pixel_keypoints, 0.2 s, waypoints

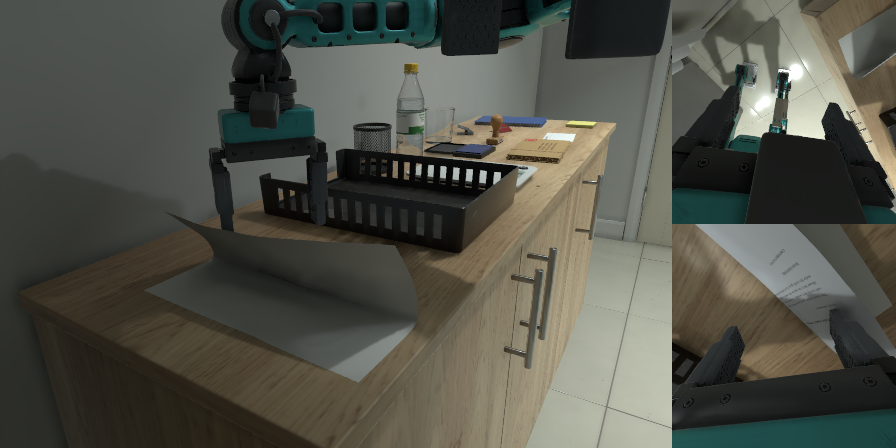R -71 -7 559, 3 94 34, -95 14 -29, 94. L 79 -82 203, 3 94 34, -19 -33 93, 94. Camera 987, -3 -94 -34

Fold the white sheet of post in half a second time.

R420328511478482487379490534
